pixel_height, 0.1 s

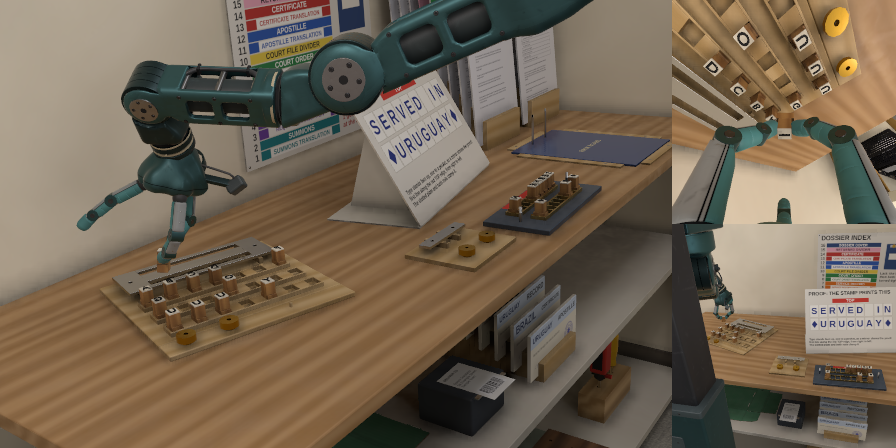R -290 413 1097, -30 95 -8, -49 -22 -84, 81, tips 0 -15 152, 15 9 150, -99 57 134. Base. Camera 519, -3 34 94, 100 8 0

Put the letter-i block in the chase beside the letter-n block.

R154235124488537509485t500506498i493496496m500500500 B500500500
